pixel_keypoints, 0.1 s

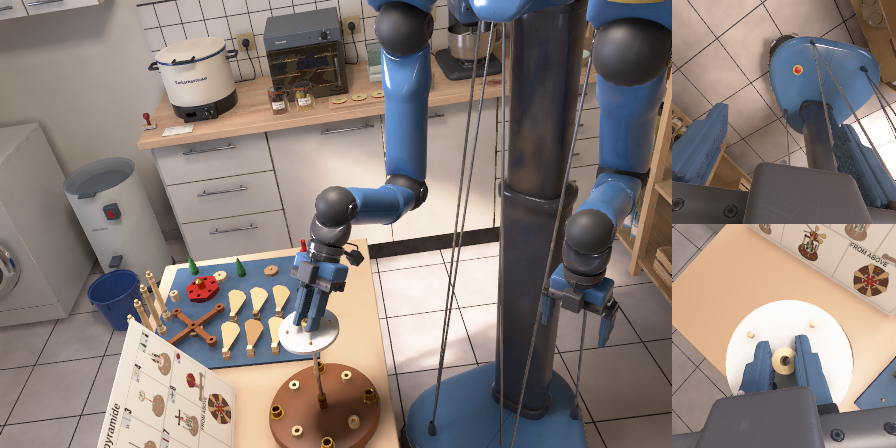R -55 183 1045, -25 96 9, -79 -26 56, 21. L 448 193 1049, 14 81 57, -75 -29 59, 94. Base. Camera 1008, -14 -81 -57

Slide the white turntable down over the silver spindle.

R486555502474650508466643497 L743580500 B500500500
